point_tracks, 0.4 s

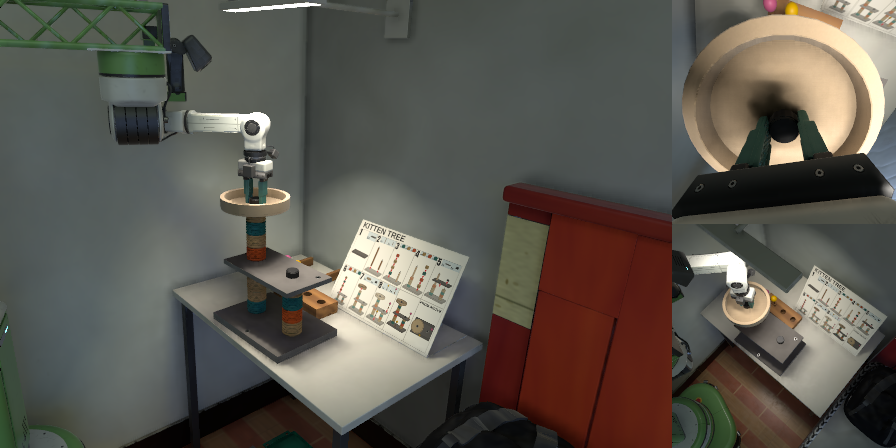R -247 -75 1527, -4 95 31, 93 15 -35, 37. Base. Camera 1541, 4 -95 -31
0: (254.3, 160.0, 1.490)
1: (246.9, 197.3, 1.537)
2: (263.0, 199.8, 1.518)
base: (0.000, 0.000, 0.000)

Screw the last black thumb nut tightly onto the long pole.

0: (254.1, 160.2, 1.490)
1: (243.9, 197.0, 1.541)
2: (265.6, 200.5, 1.512)
